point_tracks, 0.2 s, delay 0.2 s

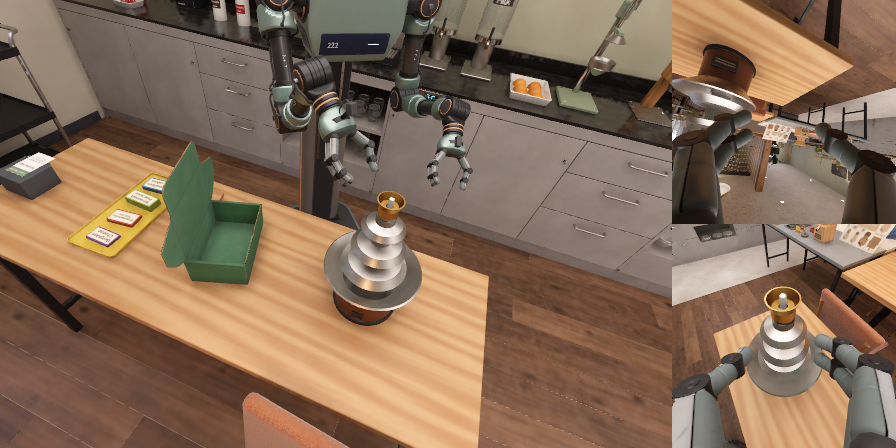R 52 -116 718, 44 90 3, -76 40 -52, 67, tips 0 -43 145, 12 41 147, -12 41 146. L 338 -123 967, -13 98 -16, 98 15 16, 70, tips 0 44 145, 12 -43 147, -12 -43 147. Base. Camera 814, 9 -69 -72
0: (334.6, 121.8, 0.714)
1: (372.3, 164.8, 0.741)
2: (344.0, 177.1, 0.696)
3: (0.000, -0.043, 0.145)
4: (0.012, 0.041, 0.147)
5: (-0.012, 0.041, 0.146)
10: (451.0, 144.0, 0.986)
11: (461.9, 184.3, 0.974)
12: (434.4, 179.1, 0.959)
13: (0.000, 0.044, 0.145)
14: (0.012, -0.043, 0.147)
15: (-0.012, -0.043, 0.147)
base: (0.000, 0.000, 0.000)

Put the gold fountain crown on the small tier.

0: (324.4, 116.6, 0.737)
1: (362.5, 157.7, 0.760)
2: (334.1, 169.4, 0.715)
5: (-0.012, 0.042, 0.146)
10: (450.7, 143.8, 0.986)
11: (461.8, 184.1, 0.974)
12: (434.0, 178.9, 0.959)
